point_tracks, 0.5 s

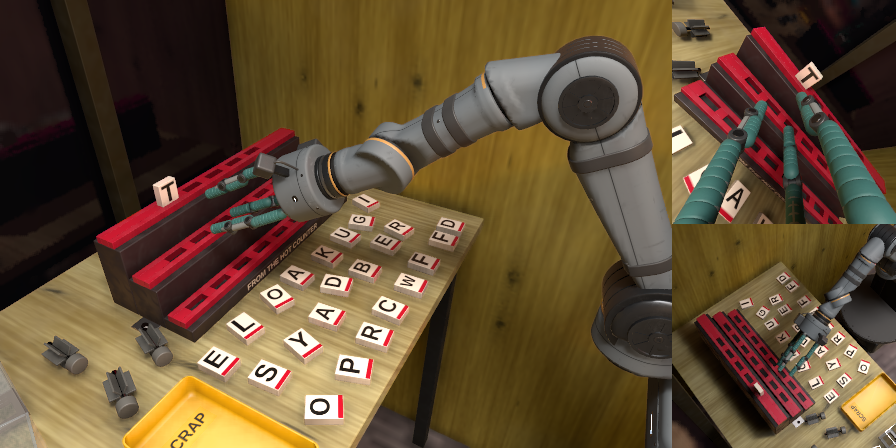R -178 -22 782, -84 21 50, -41 -85 -32, 49. Base. Camera 571, 0 -83 -55
0: (282.4, 190.9, 0.722)
1: (233.7, 227.8, 0.794)
2: (212.7, 190.4, 0.771)
base: (0.000, 0.000, 0.000)

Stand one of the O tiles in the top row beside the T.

0: (301.0, 224.7, 0.719)
1: (269.4, 270.9, 0.800)
2: (245.7, 235.5, 0.798)
